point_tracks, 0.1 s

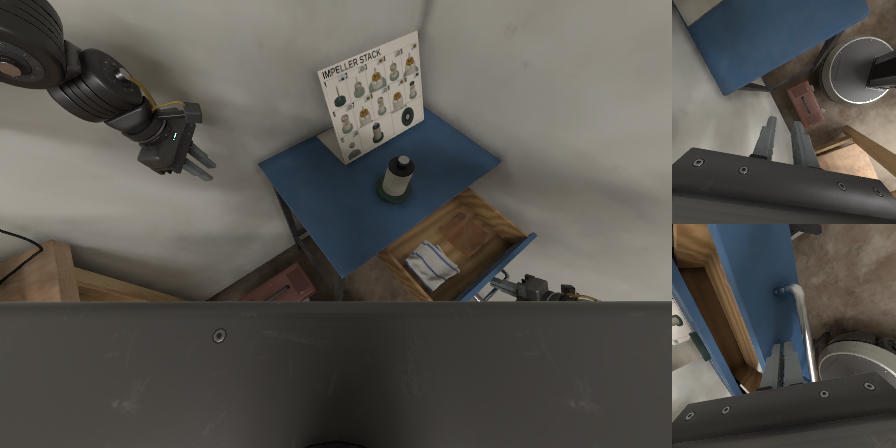R 485 178 687, -42 -18 89, 42 84 36, 4. L -287 -120 505, 21 33 92, -6 94 -32, 22. Base. Head 0 62. Camera 1441, 0 -47 -88
0: (543.9, 300.8, 0.581)
1: (494.1, 278.8, 0.683)
2: (495.4, 284.7, 0.692)
10: (155.5, 131.4, 0.394)
11: (203.7, 177.3, 0.498)
12: (208.3, 161.0, 0.512)
base: (0.000, 0.000, 0.000)
head: (-0.001, 1.081)

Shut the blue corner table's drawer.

0: (538.5, 296.5, 0.587)
1: (490.0, 274.9, 0.689)
2: (491.5, 281.5, 0.698)
